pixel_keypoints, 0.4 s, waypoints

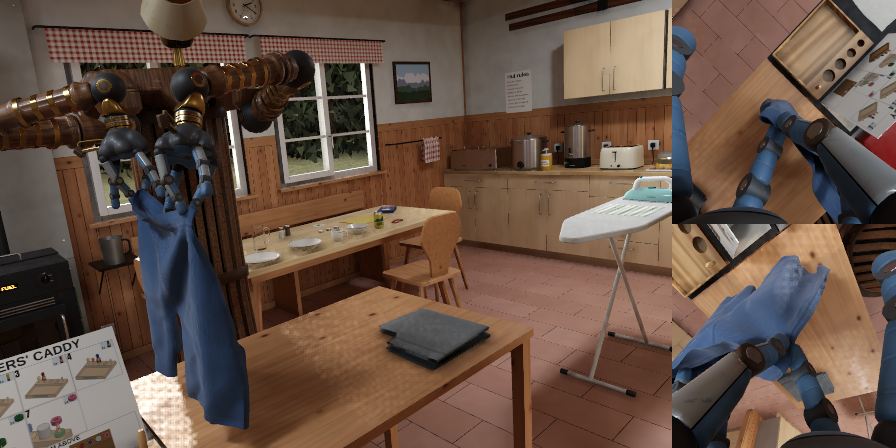R -513 -66 1256, 21 97 11, 61 -21 76, 0, tips 0 -6 181, 116 0 177, 1 12 183, -116 0 177. L -313 -35 1009, 5 96 -27, -80 -12 -58, 0, tips 0 3 180, 116 0 177, -3 -12 184, -116 0 177. Base. Camera 1481, -10 -98 -20

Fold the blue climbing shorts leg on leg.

R291391500297462498307459503t500538472i500500500m499447454r500500500 L352393500346471501355473501t500466474i500500500m504557453r500500500 B500500500
